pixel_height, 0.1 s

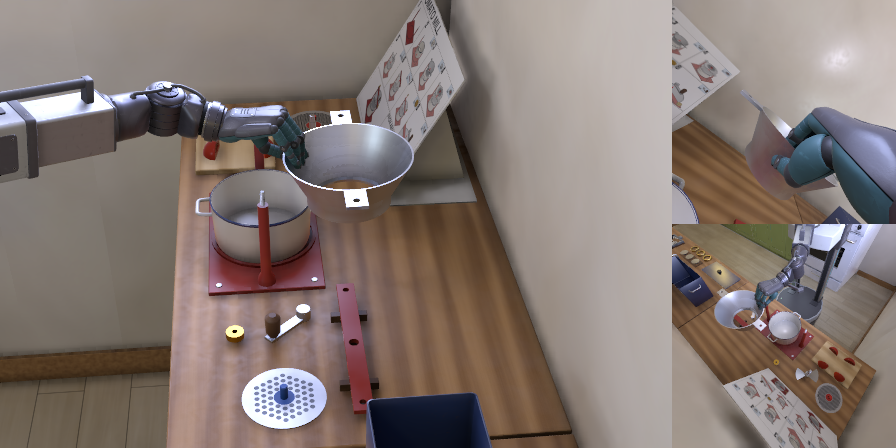R -65 915 1475, 62 78 -10, 79 -62 2, 0, tips 19 43 121, 21 57 122, 4 50 122, -12 49 118, -27 54 107. Base. Camera 1142, 0 58 81, 100 0 0

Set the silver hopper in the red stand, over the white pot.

R272144229496495502500t504545463i498471486m501484490r500498499l500499499 B500500500
